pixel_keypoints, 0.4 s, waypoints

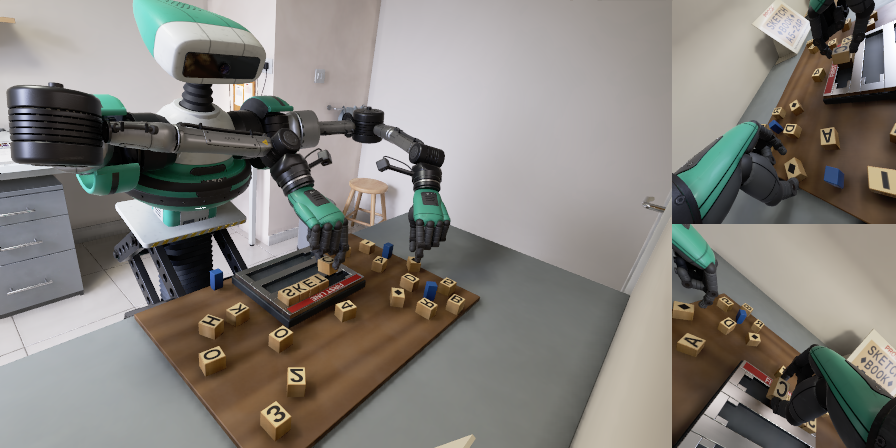R -15 66 699, 0 94 33, 75 22 -63, 14, tips 15 27 124, 15 67 125, 7 45 62, -10 42 57, -22 41 51. L 176 61 831, -10 94 33, -2 -34 94, 23, tips 15 -20 124, 15 -74 125, 6 -43 74, -10 -40 66, -22 -40 59. Base. Camera 429, 10 -91 -41

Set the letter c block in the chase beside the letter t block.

R494460505490550498498555510t501516495i503484495m500500500r501499501l501499501 L588462498576533502580547495t500500500i500500500m500499500r500500500l500500500 B500500500
